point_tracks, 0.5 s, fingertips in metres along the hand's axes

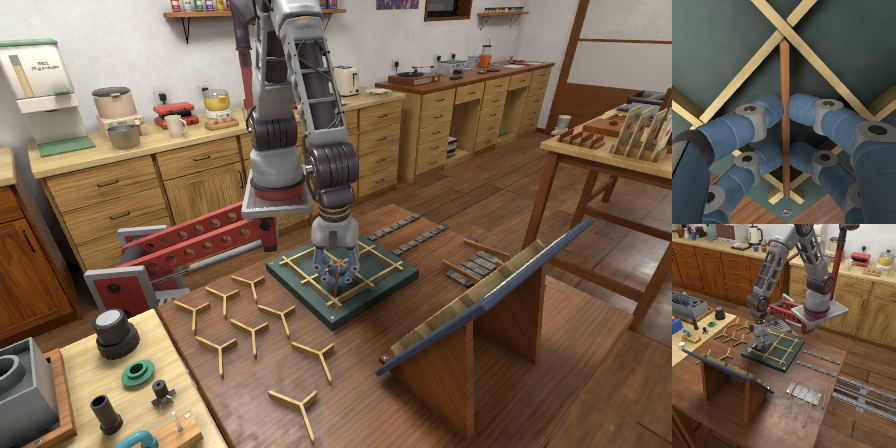R 2 109 776, 3 84 54, 100 2 -10, 0, tips 19 -6 146, 18 9 147, -18 9 146, -18 -7 146. Base. Camera 1335, -2 -86 -50
0: (334.2, 226.7, 0.712)
1: (331.4, 273.4, 0.777)
2: (340.7, 273.7, 0.776)
3 thumb: (0.019, -0.006, 0.146)
4 index: (0.018, 0.009, 0.147)
5 middle: (-0.018, 0.009, 0.146)
6 ring: (-0.018, -0.007, 0.146)
base: (0.000, 0.000, 0.000)

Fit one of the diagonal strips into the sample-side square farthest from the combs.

0: (334.8, 230.5, 0.722)
1: (331.9, 277.2, 0.785)
2: (341.1, 277.5, 0.783)
3 thumb: (0.019, 0.007, 0.140)
4 index: (0.018, -0.013, 0.136)
5 middle: (-0.018, -0.009, 0.137)
6 ring: (-0.018, 0.012, 0.136)
